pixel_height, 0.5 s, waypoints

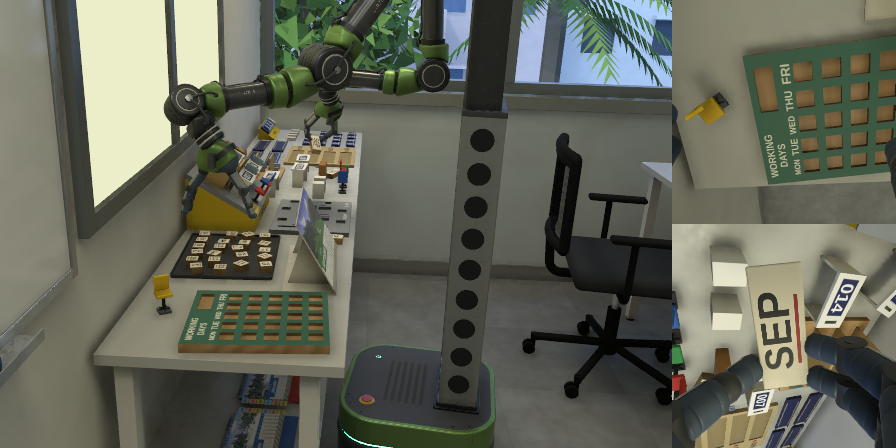R -52 505 2307, -36 88 31, -92 -28 -27, 25, tips 0 -21 145, 12 21 146, -12 21 146. L -242 486 1464, 0 100 0, 98 0 -19, 126, tips 0 75 145, 12 -74 147, -12 -74 147. Base. Camera 720, 1 33 94, 100 -3 0

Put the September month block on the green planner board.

R316126254522399440486t500509497i500491497m500492498 L218208234500500500500 B500500500
